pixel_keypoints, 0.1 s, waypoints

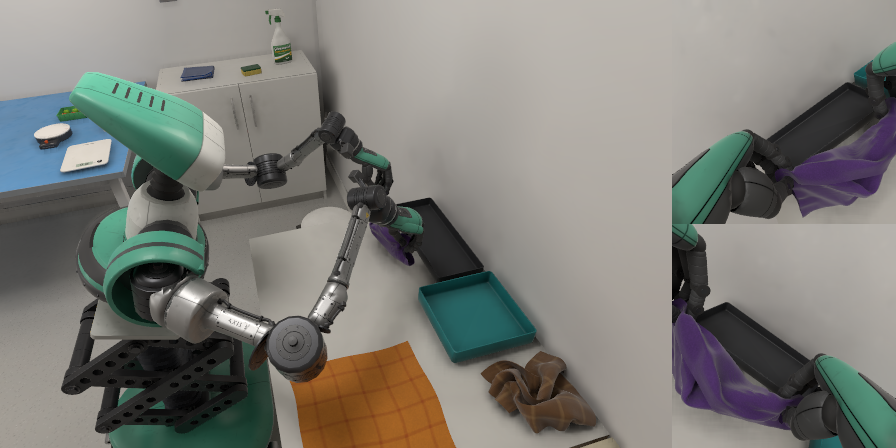R 159 42 1051, 2 68 73, 93 -28 23, 0, tips 7 50 120, 21 51 125, 4 61 128, -13 49 122, -28 51 109. L 113 -83 1165, 10 85 51, -98 16 -8, 0, tips 18 -49 120, 24 -61 126, 5 -54 124, -12 -53 121, -28 -54 109. Base. Camera 802, -5 -78 -63

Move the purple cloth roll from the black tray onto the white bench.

R556478501549531501556528501t511521490i499485493m501484493r500500500 L527396500525459500535457500t502480489i495521492m500505498r500499500l500499500 B500500500
